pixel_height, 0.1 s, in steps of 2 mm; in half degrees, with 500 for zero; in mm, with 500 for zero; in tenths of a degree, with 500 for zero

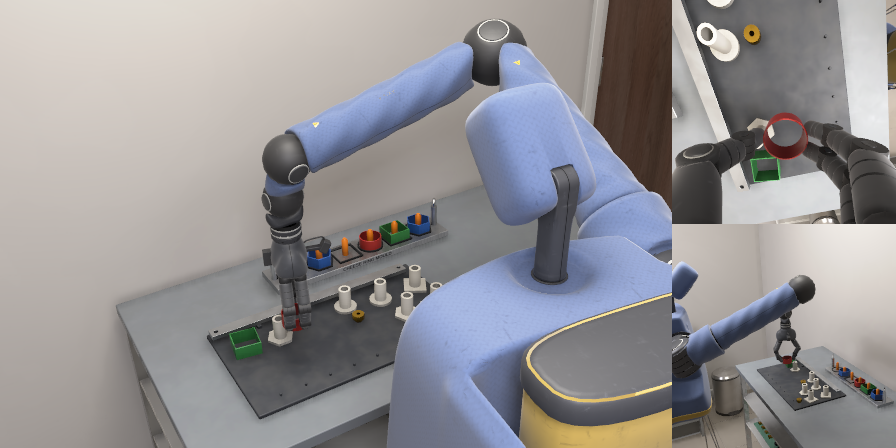R -136 911 1230, -1 100 0, 20 0 -98, 47, tips 0 -35 176, 15 35 178, -15 34 178. Base. Camera 1822, -3 50 87, 100 6 0

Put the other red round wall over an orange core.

R292292459500494500485t500510498i500492498m500493498 B500500500
